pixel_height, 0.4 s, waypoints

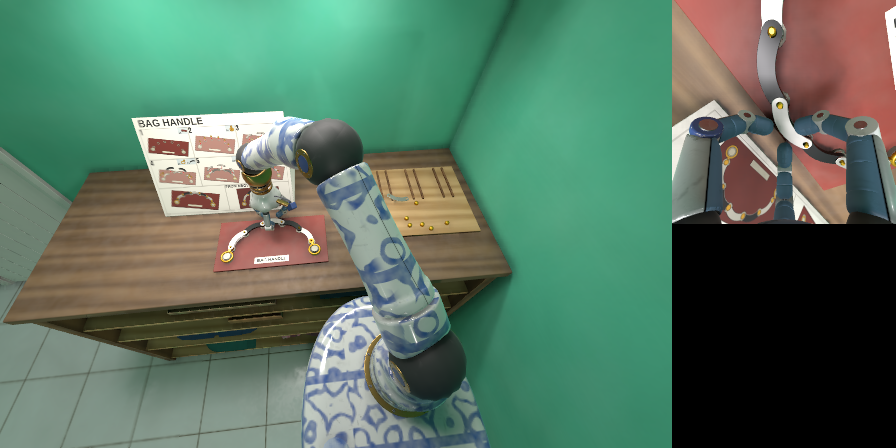R -201 690 489, 0 100 -1, -82 -1 -57, 27, tips 0 -22 132, 19 10 132, -19 12 132. Base. Head -6 56. Camera 712, 0 82 57, 100 0 0

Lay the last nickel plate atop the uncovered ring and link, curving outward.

R272213053500505500502t500499500i501501500m499499500
